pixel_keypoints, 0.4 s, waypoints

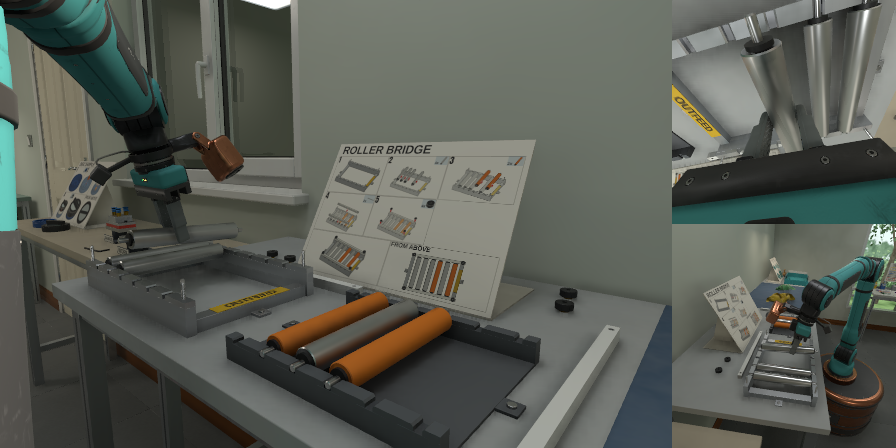R -285 16 778, 16 92 35, -74 -12 66, 31. Camera 248, -1 -99 -16

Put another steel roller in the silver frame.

R317435518341531528336529502
